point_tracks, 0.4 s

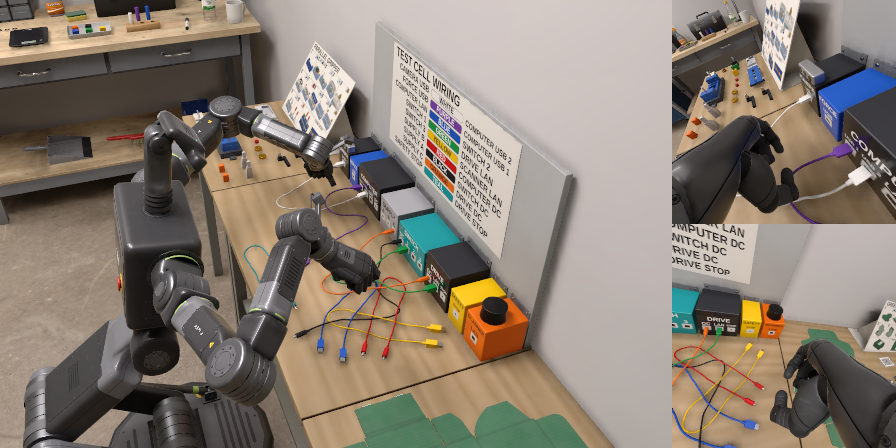R 42 128 1413, 5 63 78, 99 10 -14, 8, tips 18 30 107, 18 64 108, 7 43 74, -10 41 66, -22 39 60. L -19 -136 2028, 29 70 66, 35 56 -75, 12, tips 18 -28 106, 17 -66 108, 6 -44 74, -10 -40 66, -22 -39 60. Base. Camera 1183, 0 -81 -59
0: (352.5, 248.8, 1.320)
1: (347.6, 280.9, 1.415)
2: (360.4, 282.3, 1.411)
3: (0.018, 0.030, 0.107)
4: (0.018, 0.064, 0.108)
5: (0.007, 0.043, 0.074)
6: (-0.010, 0.041, 0.066)
7: (-0.022, 0.039, 0.060)
10: (317.2, 150.4, 1.950)
11: (330.8, 182.5, 2.016)
12: (327.3, 177.2, 2.040)
13: (0.018, -0.028, 0.106)
14: (0.017, -0.066, 0.108)
15: (0.006, -0.044, 0.074)
16: (-0.010, -0.040, 0.066)
17: (-0.022, -0.039, 0.060)
base: (0.000, 0.000, 0.000)

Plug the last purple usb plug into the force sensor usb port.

0: (352.2, 249.0, 1.319)
1: (347.4, 281.0, 1.414)
2: (360.2, 282.4, 1.410)
5: (0.007, 0.043, 0.075)
6: (-0.010, 0.040, 0.065)
7: (-0.021, 0.039, 0.059)
10: (316.6, 151.8, 1.945)
11: (330.0, 184.7, 2.008)
12: (327.2, 179.0, 2.034)
13: (0.018, -0.027, 0.106)
14: (0.017, -0.067, 0.108)
17: (-0.021, -0.039, 0.059)
